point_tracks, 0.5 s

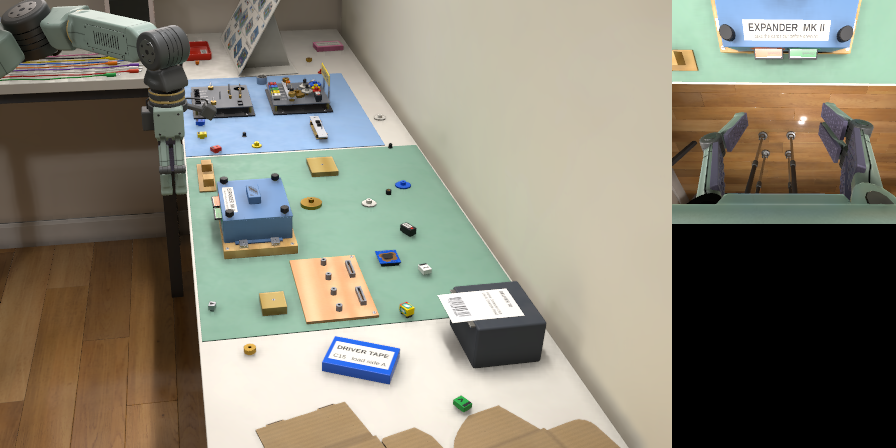R -304 -89 1561, -2 88 48, 19 47 -86, 90. Base. Camera 1578, 2 -88 -48
0: (167.6, 115.1, 1.503)
1: (171.6, 163.3, 1.608)
2: (173.2, 188.4, 1.514)
base: (0.000, 0.000, 0.000)

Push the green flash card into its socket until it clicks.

done
